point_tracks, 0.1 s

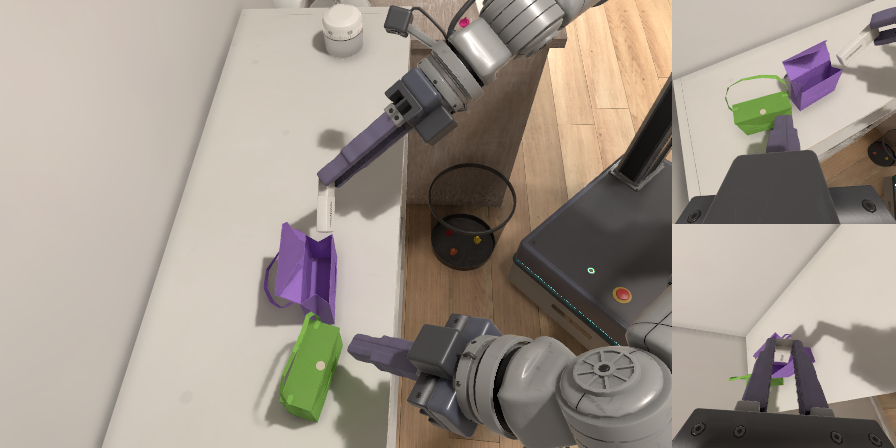R 0 -54 569, -74 60 31, 38 -1 93, 21. L 27 119 496, -60 3 80, 51 -75 41, 0. Camera 1615, -10 -53 -85
0: (421.2, 100.1, 0.532)
1: (327.4, 171.9, 0.550)
2: (341.6, 174.9, 0.588)
10: (462.5, 372.2, 0.400)
11: (368.0, 338.3, 0.500)
12: (357.7, 356.1, 0.492)

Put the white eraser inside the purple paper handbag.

0: (451.6, 128.6, 0.503)
1: (349.5, 200.1, 0.522)
2: (355.9, 193.4, 0.558)
10: (462.6, 372.4, 0.400)
11: (368.1, 338.5, 0.500)
12: (357.8, 356.3, 0.492)
